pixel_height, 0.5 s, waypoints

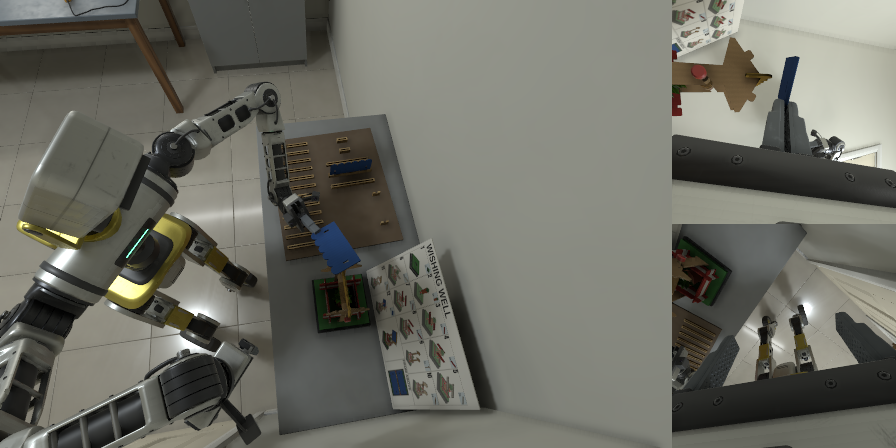R -156 674 -18, 0 100 0, -50 0 -86, 110. L -17 878 357, 56 -38 -73, -28 -92 26, 3. Base. Camera 1123, 4 92 40, 100 -4 0

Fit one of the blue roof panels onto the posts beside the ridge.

R231380449 L311254259547522468497 B500500500
